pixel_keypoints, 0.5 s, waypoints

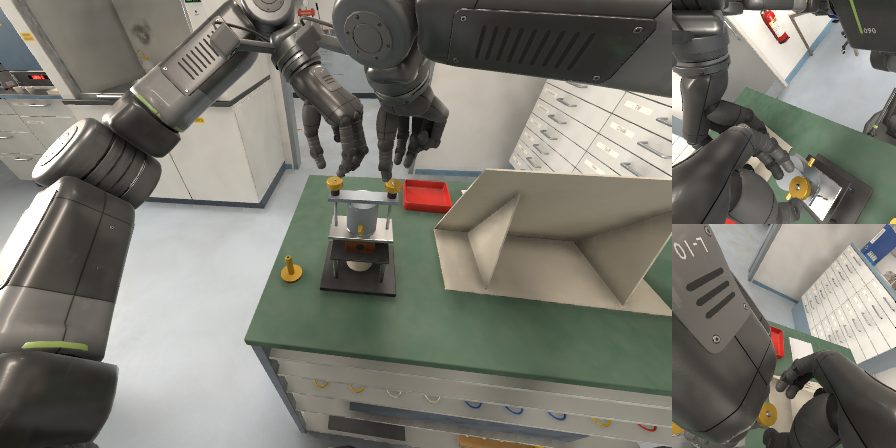R 95 -93 399, 3 76 65, 59 -54 60, 42, tips 15 18 124, 24 75 125, 6 75 125, -10 40 66, -22 39 60. L -6 -99 414, 2 75 66, -85 -33 41, 28, tips 15 -25 125, 24 -68 125, 6 -68 125, -10 -40 66, -21 -39 60. Base. Head 18 37. Camera 463, -2 -75 -66

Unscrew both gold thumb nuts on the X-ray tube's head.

R570288506550424511565403503t500502500i500498500m500497500r499500500l500500500 L493290499483406502510417497t500503500i500497500m500497500r500500500l500500500
